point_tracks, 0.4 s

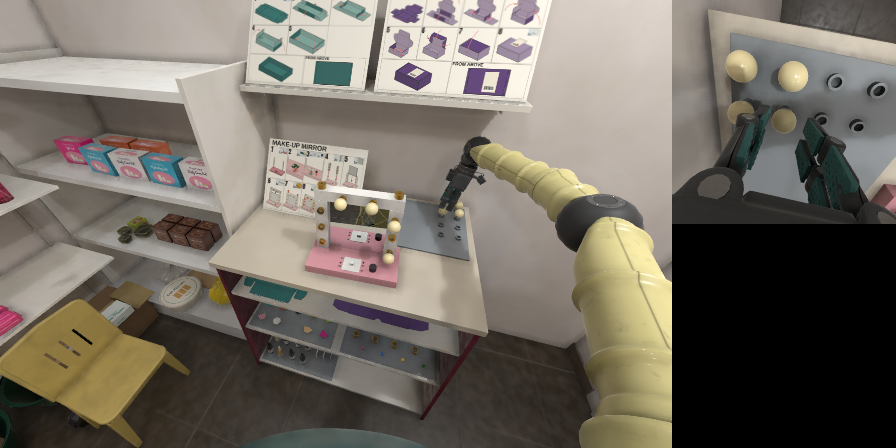R 446 -88 1048, -16 72 68, -41 58 -71, 43. Base. Camera 677, 0 -78 -63
0: (460.9, 175.9, 0.967)
1: (447.2, 197.0, 1.070)
2: (445.6, 205.2, 1.026)
base: (0.000, 0.000, 0.000)

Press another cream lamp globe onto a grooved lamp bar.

0: (457.1, 182.9, 0.989)
1: (444.1, 203.0, 1.092)
2: (442.3, 211.2, 1.048)
